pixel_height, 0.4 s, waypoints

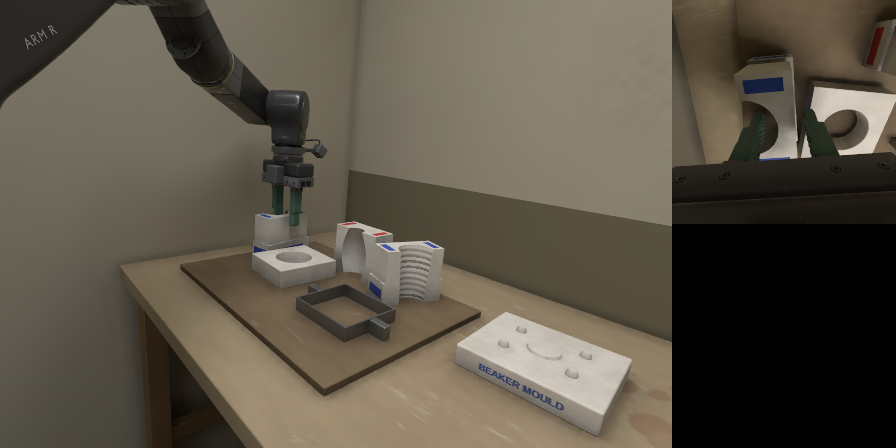R -95 188 797, 0 100 0, 75 0 -66, 41. Base. Camera 289, 2 24 97, 100 -7 0

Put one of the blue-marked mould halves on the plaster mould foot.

R285220093500500500501 B500500500
